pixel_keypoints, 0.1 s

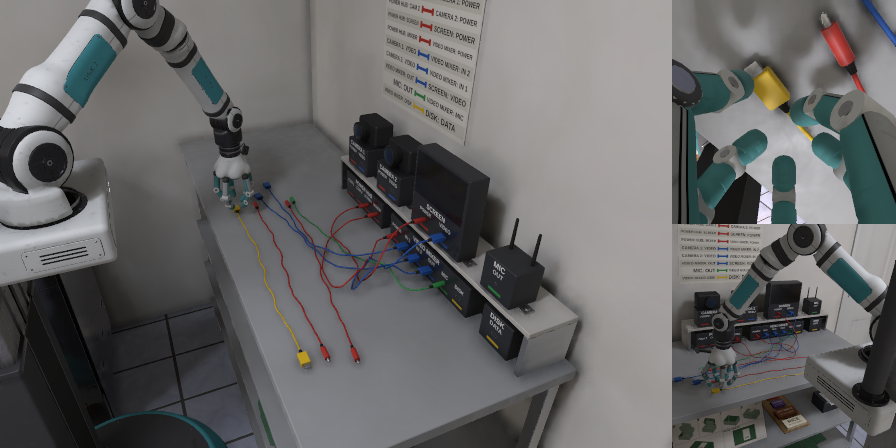R -295 -71 1438, -1 84 54, 38 50 -78, 52, tips 0 -44 147, 19 -6 147, 17 23 147, -17 24 147, -19 -6 147. Base. Camera 755, 0 -85 -53

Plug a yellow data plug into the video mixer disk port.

R396417507398463505403478509t500500500i500500500m500500500r500500500l500500500 B500500500
